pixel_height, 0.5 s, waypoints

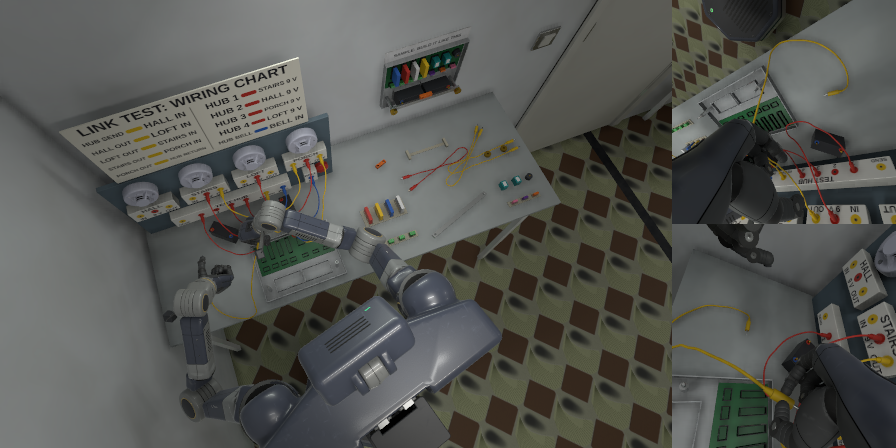R -285 1287 426, 17 99 -4, -98 17 14, 0, tips 18 34 106, 19 55 108, 6 45 63, -10 43 56, -22 42 50. L -404 1187 330, -34 40 85, -49 -85 20, 26, tips 16 -19 125, 15 -75 126, 6 -43 74, -10 -40 66, -21 -39 60. Base. Camera 1474, -3 93 36, 100 3 0

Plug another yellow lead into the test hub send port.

R275212260497489500500t501511495i504485488m500500501r500500500l501500501 L235236336532520521485t500489498i500514498m500500497r500500498l500500498 B500500500
